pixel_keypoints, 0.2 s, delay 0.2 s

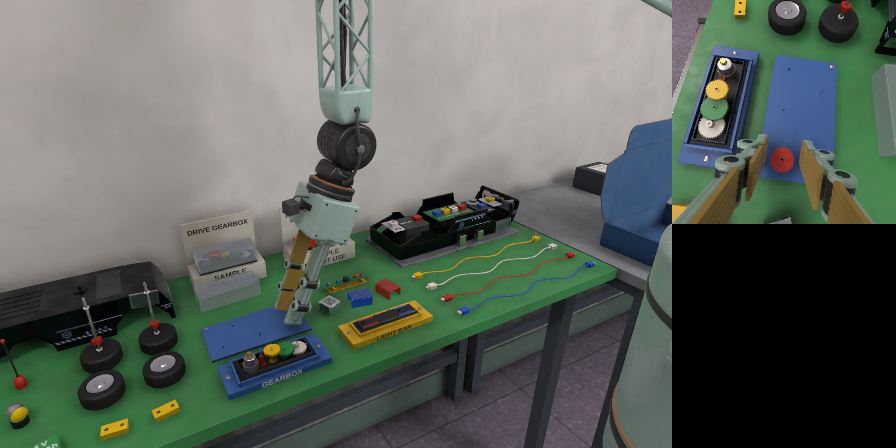R -91 163 889, -32 92 22, -44 -36 82, 44. Camera 1362, -4 -91 -41

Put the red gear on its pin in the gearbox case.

R472545504460638504448613504
